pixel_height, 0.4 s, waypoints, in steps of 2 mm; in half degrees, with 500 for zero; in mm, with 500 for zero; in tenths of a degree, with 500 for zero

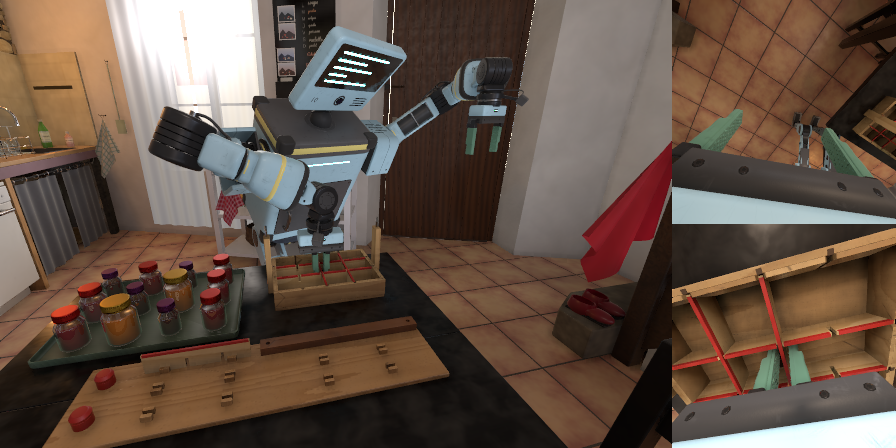R -43 391 709, -1 100 0, -98 -1 -22, 14. L 437 93 927, 0 100 0, -84 0 -55, 110. Base. Camera 1172, 0 33 94, 100 1 0

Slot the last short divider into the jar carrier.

R314259415499500500500 B500500500
